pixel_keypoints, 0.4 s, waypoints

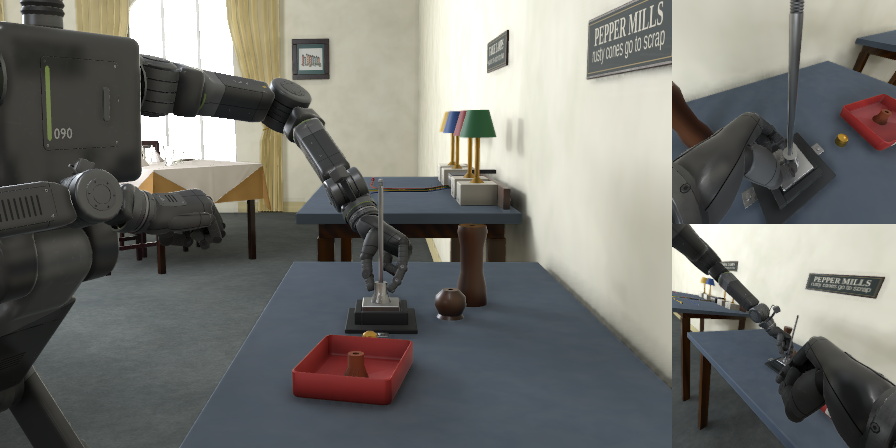R -201 30 1133, 23 65 72, 80 -55 24, 0, tips 21 44 80, 17 48 124, 6 43 75, -10 41 66, -22 39 60. L 80 105 1287, -18 89 -42, -94 -3 33, 11, tips 17 -28 124, 15 -64 125, 7 -45 62, -10 -43 56, -22 -41 51. Base. Camera 355, -1 -99 -14

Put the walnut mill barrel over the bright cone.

R338448500362533500373523500t500500500i499500500m500500500r500500500l500500500 L557491506535581508558582505t500508500i500491500m500501506r500502506l500502505 B500500500
